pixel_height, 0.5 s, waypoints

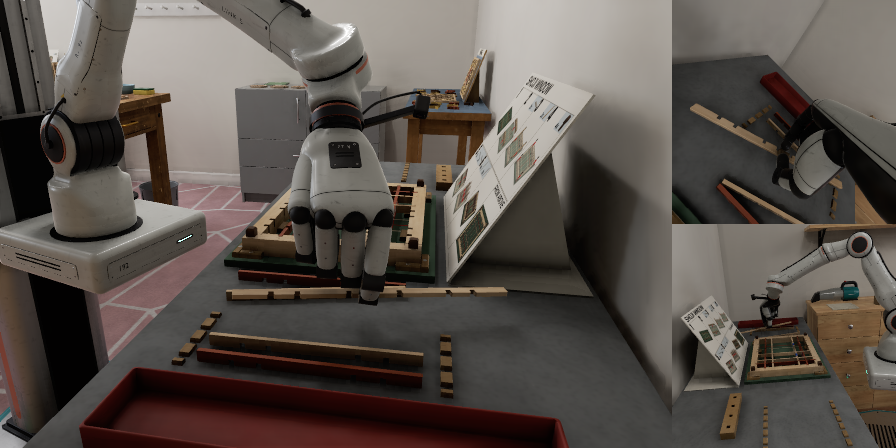R 31 284 538, 1 100 -1, 8 -1 -100, 0, tips 24 50 155, 26 79 157, 9 64 89, -14 60 80, -31 59 72. Camera 314, 0 34 94, 100 0 0

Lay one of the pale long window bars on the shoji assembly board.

R361271061500500500499t501505498i501495498m500500501r500500500l501499500
